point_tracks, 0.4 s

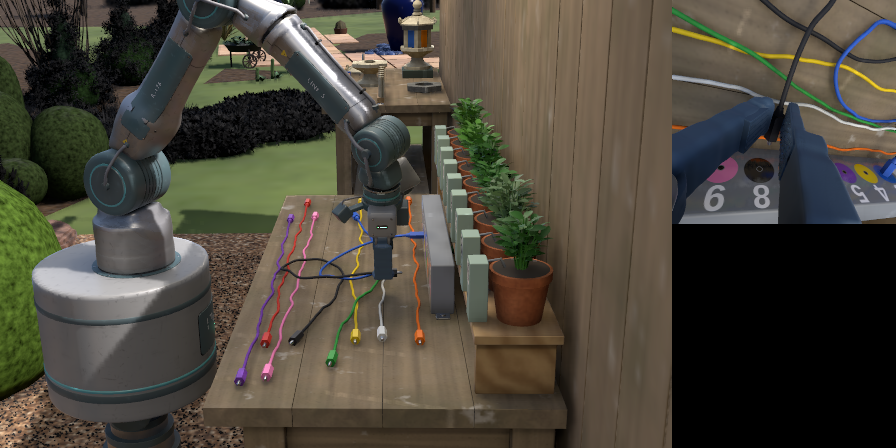R 84 81 1525, 4 85 52, 4 -52 85, 12. Base. Camera 610, -3 -95 -31
0: (381.2, 210.2, 1.463)
1: (382.3, 273.4, 1.511)
2: (382.3, 263.2, 1.539)
base: (0.000, 0.000, 0.000)

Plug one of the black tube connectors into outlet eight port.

0: (385.5, 211.2, 1.464)
1: (386.5, 272.3, 1.517)
2: (386.5, 265.9, 1.535)
